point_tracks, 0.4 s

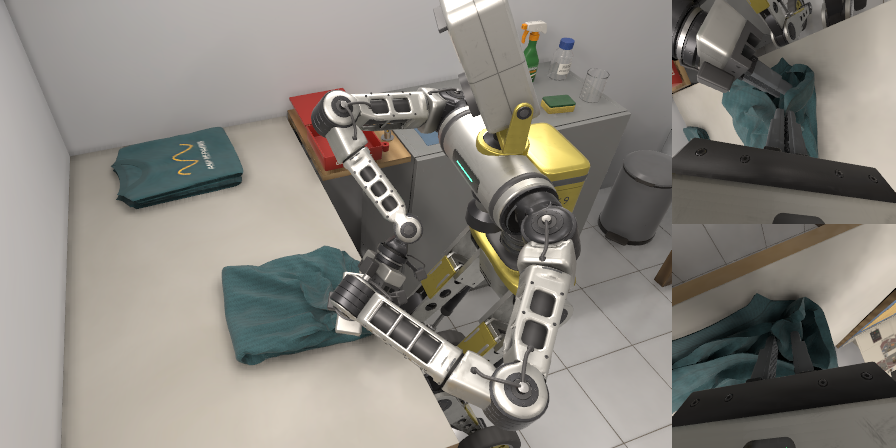R 50 186 1167, -50 85 14, 38 36 -85, 20. L 32 174 1086, 2 25 97, -15 96 -25, 3. Base. Camera 1748, -1 -73 -68
0: (385.7, 261.8, 1.150)
1: (353.8, 303.3, 1.184)
2: (361.4, 312.5, 1.150)
10: (351.2, 301.7, 0.970)
11: (349.6, 313.8, 1.083)
12: (351.2, 302.7, 1.089)
base: (0.000, 0.000, 0.000)

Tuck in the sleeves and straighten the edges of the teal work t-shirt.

0: (389.6, 250.2, 1.145)
1: (358.2, 292.2, 1.182)
2: (366.5, 301.8, 1.145)
10: (351.3, 301.8, 0.970)
11: (349.6, 314.5, 1.083)
12: (351.4, 302.0, 1.089)
